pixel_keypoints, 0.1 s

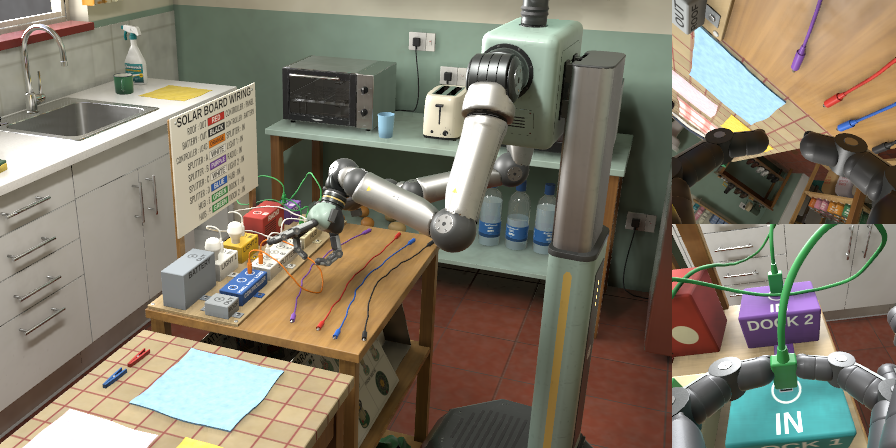R -53 -64 2478, -87 12 47, 41 -32 85, 10, tips 0 -15 128, 23 78 145, 0 13 130, -23 78 145. L -62 90 1955, -35 91 -20, 89 39 24, 20, tips 0 20 129, 23 -103 129, 0 -18 131, -23 -103 129. Base. Camera 947, 1 -93 -37

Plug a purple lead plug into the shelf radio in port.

R516461501480470503483467499t500507496i500500500m500488493r500501500 L491487500482561501465549500t500500500i500500500m500500500r500500500 B500500500
